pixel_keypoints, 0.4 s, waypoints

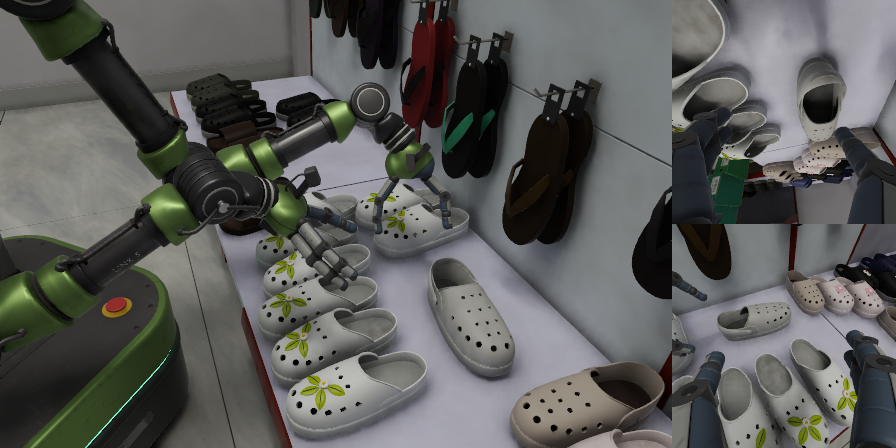R 16 40 791, 81 54 23, -7 48 -87, 126, tips 0 -75 145, 12 74 147, -12 74 147. L 145 -1 966, 7 99 14, 99 -6 -9, 113, tips 0 65 145, 12 -65 147, -12 -64 147. Camera 865, 1 -82 -57

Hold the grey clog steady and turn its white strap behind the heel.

R446473500t500500500i500500500m500500500 L570400495606493496539498497t500500500i500500500m500500500
